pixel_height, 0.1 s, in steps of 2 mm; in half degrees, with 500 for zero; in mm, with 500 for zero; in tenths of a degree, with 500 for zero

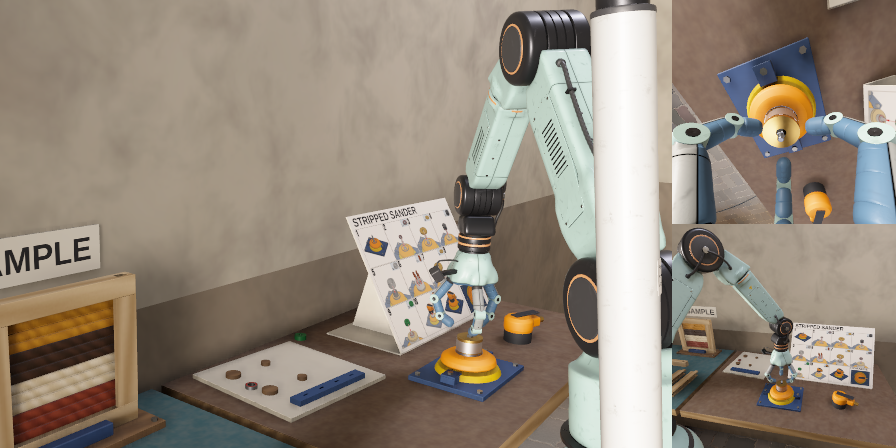R 261 421 1256, 0 100 1, -8 -1 100, 52, tips 0 -34 135, 30 17 136, -30 17 135. Base. Camera 1365, 1 18 98, 100 -3 0

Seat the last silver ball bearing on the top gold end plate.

R447320479500499500499t500501500i500500500m500500500 B500500500
